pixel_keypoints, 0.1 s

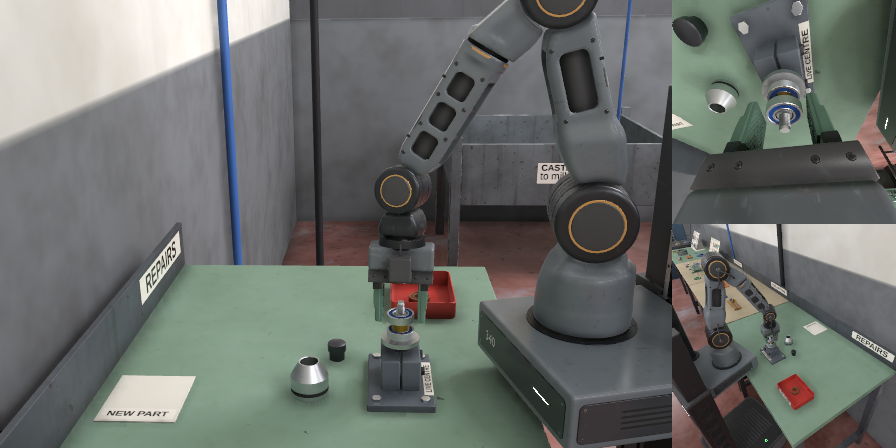R 97 132 1126, -1 98 18, 99 3 -13, 52. Base. Camera 603, -1 -95 -31

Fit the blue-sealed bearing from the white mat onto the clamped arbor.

R565512500539626500589629499 B500500500
